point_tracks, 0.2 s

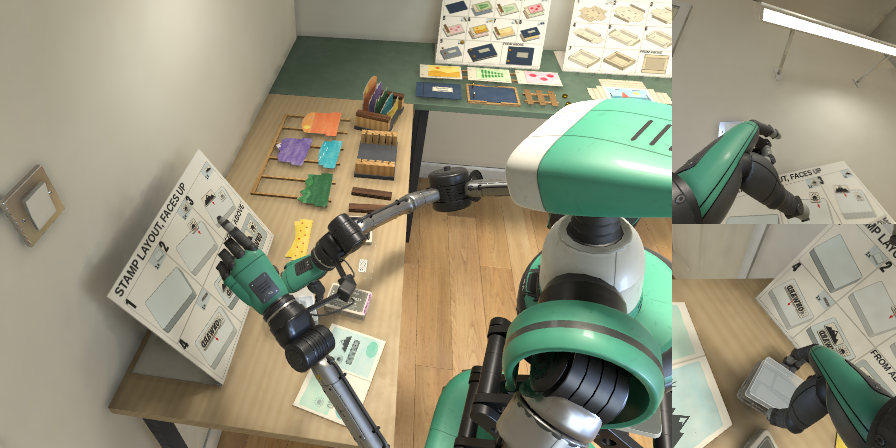R -77 182 1029, 1 71 70, -98 13 -12, 56, tips 14 12 124, 23 82 125, 6 83 125, -10 43 56, -22 42 51. L -168 36 817, -50 -39 77, 40 69 61, 72, tips 15 12 123, 16 -106 123, 6 -43 74, -10 -40 66, -21 -39 60. Base. Camera 878, 0 -72 -70
0: (296.6, 270.3, 0.945)
1: (317.2, 302.8, 1.034)
2: (283.1, 307.9, 1.025)
3: (0.014, 0.012, 0.124)
4: (0.023, 0.082, 0.125)
5: (0.006, 0.083, 0.125)
6: (-0.010, 0.043, 0.056)
7: (-0.022, 0.042, 0.051)
10: (265.9, 276.5, 0.725)
11: (252.4, 260.5, 0.845)
12: (225.0, 225.8, 0.789)
13: (0.015, 0.012, 0.123)
14: (0.016, -0.106, 0.123)
15: (0.006, -0.043, 0.074)
16: (-0.010, -0.040, 0.066)
17: (-0.021, -0.039, 0.060)
base: (0.000, 0.000, 0.000)

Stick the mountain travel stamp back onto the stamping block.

0: (297.1, 269.4, 0.941)
1: (314.1, 302.3, 1.030)
2: (286.5, 306.3, 1.022)
3: (0.018, 0.050, 0.114)
4: (0.022, 0.064, 0.122)
5: (0.005, 0.064, 0.120)
7: (-0.021, 0.042, 0.051)
10: (265.7, 276.2, 0.724)
11: (252.1, 260.2, 0.845)
12: (224.9, 225.6, 0.789)
13: (0.015, 0.012, 0.122)
15: (0.006, -0.044, 0.074)
